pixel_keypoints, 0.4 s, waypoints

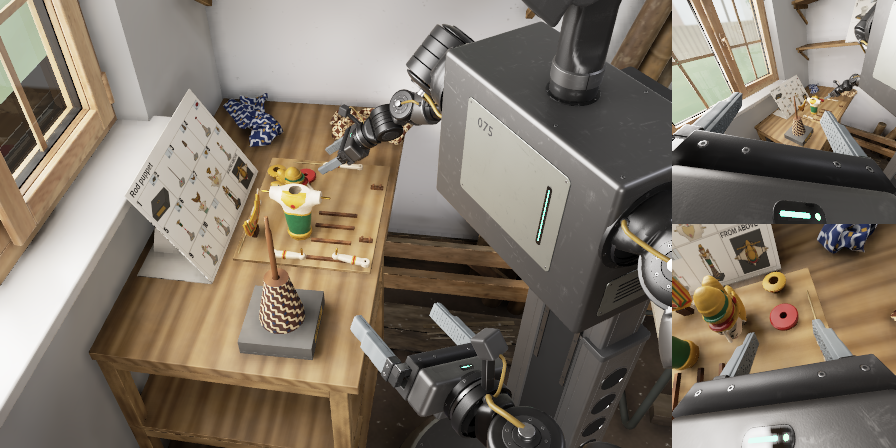R -23 -172 1805, -72 38 58, 21 -68 70, 76. L 78 115 797, -50 -53 69, 83 -5 56, 110. Base. Camera 1941, -5 -72 -69

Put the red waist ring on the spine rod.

R500395527465440527473407526 L629750500 B500500500
